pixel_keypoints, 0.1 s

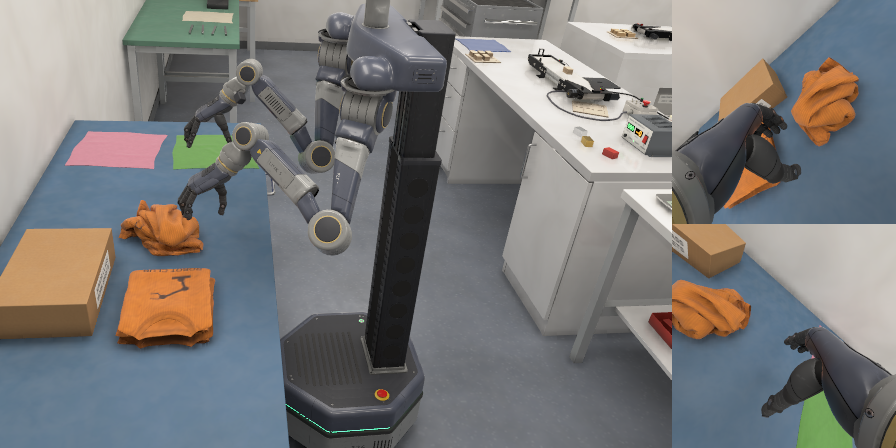R -363 -233 1748, -7 85 52, -99 2 -16, 96, tips 15 -12 123, 21 106 124, 4 106 125, -13 107 122, -28 104 102. L -328 -34 1527, -7 85 52, 99 -2 16, 62, tips 15 -9 124, 21 -85 125, 4 -86 125, -12 -86 122, -27 -92 108. Base. Camera 1727, 7 -85 -52

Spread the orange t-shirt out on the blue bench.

R373319500394378500354378500 L364427523381489521352490522t500497500i500506500m500505500r500505500l500509501 B500500500
